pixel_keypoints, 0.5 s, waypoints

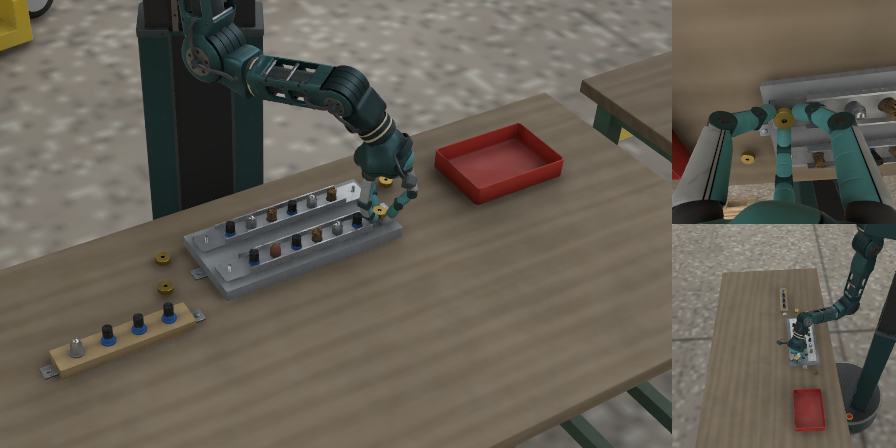R 75 -26 1932, -4 78 63, -100 -8 5, 22, tips 0 -20 153, 17 10 153, -16 9 153. Base. Camera 1229, 4 -78 -63

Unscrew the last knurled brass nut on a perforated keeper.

R547392500546471504539481496t500524486i471483479m527484480
